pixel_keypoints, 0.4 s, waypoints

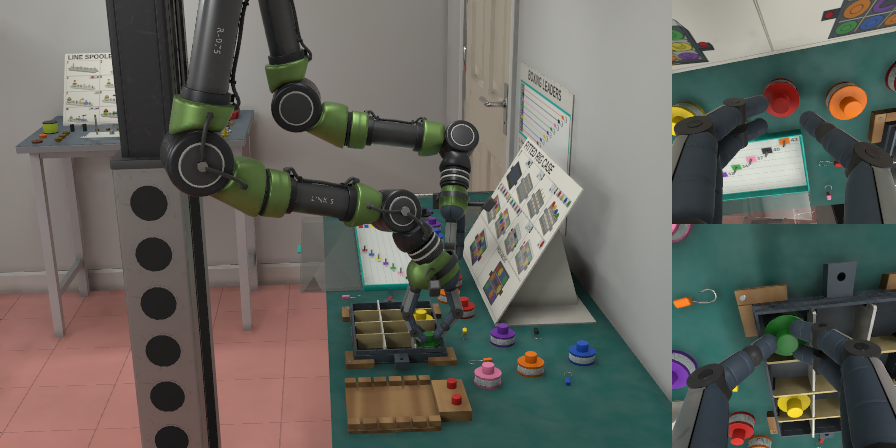R 165 190 1554, -1 95 32, -100 0 -2, 11, tips 0 -14 145, 12 14 147, -12 15 146. L 242 65 1843, 2 95 32, -24 31 -92, 28, tips 0 23 146, 12 -22 147, -12 -22 147. Base. Camera 721, -3 -95 -32

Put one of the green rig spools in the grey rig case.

R596565500603659500582659500t500497500i500504500m500503500 L616463500613550502616540498t500500500i500500500m500500500 B500500500
